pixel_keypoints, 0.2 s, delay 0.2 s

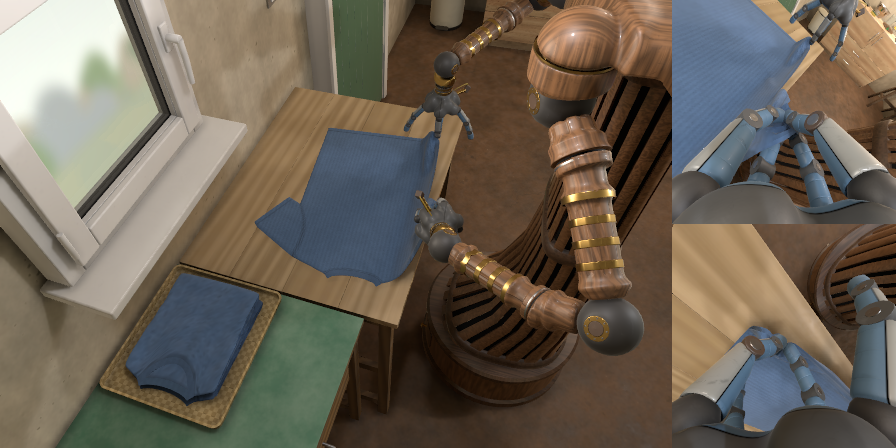R 374 -337 1891, 6 63 77, -25 76 -60, 0, tips 0 -8 179, 116 0 177, 0 11 179, -116 0 177. L 294 -35 1533, 9 -32 94, 21 -92 -33, 0, tips 0 9 180, 11 2 180, -2 -9 183, -13 -2 181. Base. Camera 2135, -6 -63 -77

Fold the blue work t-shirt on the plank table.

R598318500595356500594361500t500533475i500500500m500456463r500500500 L586488495583467497582477496t500466474i456498461m502554456r549502458
